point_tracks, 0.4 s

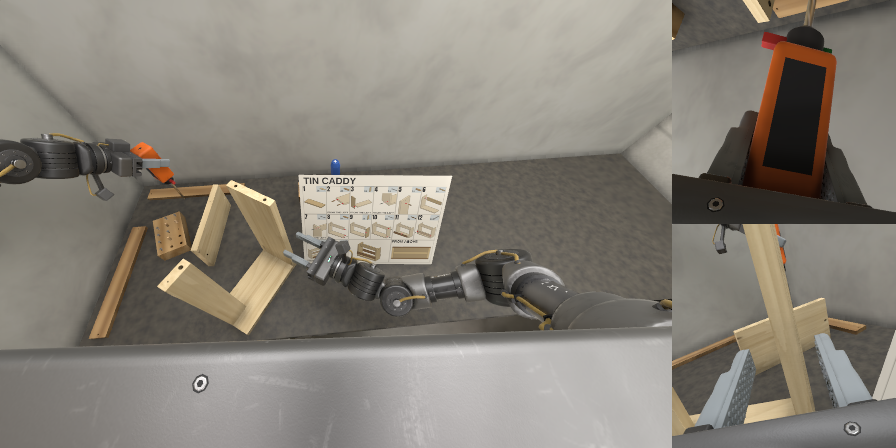R -110 56 652, -88 -40 24, 47 -75 47, 50. L -494 -179 684, 40 -22 89, -86 -44 27, 42. Base. Camera 768, 0 -53 -85
0: (333.5, 264.2, 0.623)
1: (286.2, 254.8, 0.636)
2: (300.6, 234.0, 0.668)
10: (104.3, 158.1, 0.577)
11: (150.2, 154.5, 0.692)
12: (164.9, 162.6, 0.675)
base: (0.000, 0.000, 0.000)

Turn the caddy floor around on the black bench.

0: (333.8, 264.3, 0.624)
1: (286.5, 254.9, 0.636)
2: (300.9, 234.1, 0.668)
10: (91.9, 178.3, 0.607)
11: (135.0, 171.6, 0.723)
12: (148.5, 176.8, 0.712)
